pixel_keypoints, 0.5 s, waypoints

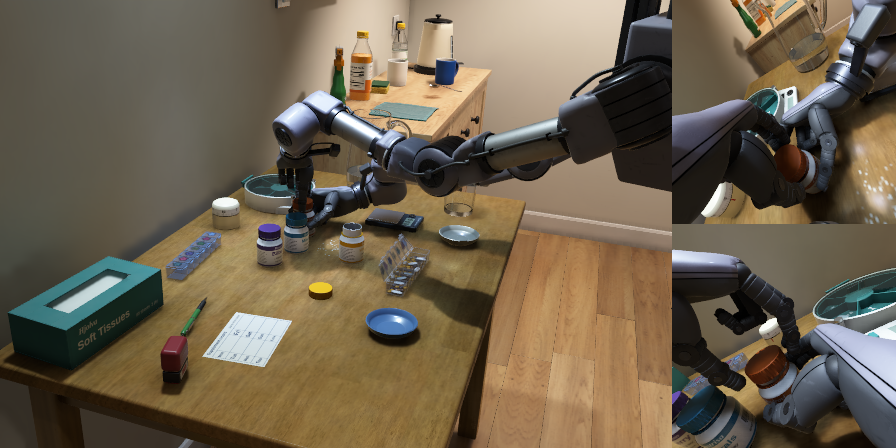R -78 -6 1581, -61 64 -47, -75 -27 60, 41, tips 16 16 124, 23 71 125, 5 74 125, -12 43 55, -28 40 50. L -74 -51 1564, -3 92 39, 2 39 -92, 53, tips 15 -13 125, 24 -81 126, 5 -81 126, -11 -40 66, -27 -38 59. Base. Camera 640, 3 -92 -39

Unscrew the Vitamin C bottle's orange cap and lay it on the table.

R497446500472498503457490497t504540487i498480494m500481493r500500500l500500500 L467387500467471504465458496t500494500i499509500m500509500r500500499l500500499 B500500500
